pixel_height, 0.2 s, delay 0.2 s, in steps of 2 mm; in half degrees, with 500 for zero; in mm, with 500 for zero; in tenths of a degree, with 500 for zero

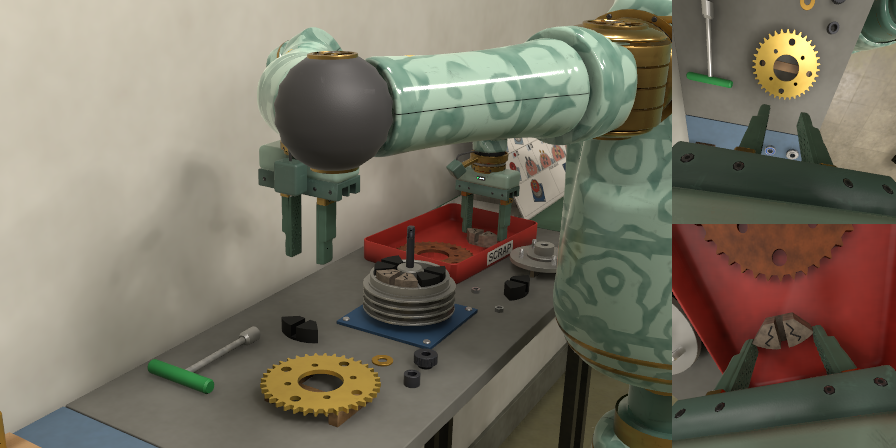R 284 534 1557, 0 100 0, -76 0 65, 66. L -30 351 953, 0 100 0, 83 1 -56, 34. Base. Camera 1402, 0 32 95, 100 0 0

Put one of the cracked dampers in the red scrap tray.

R484229434500500499514 L308248526
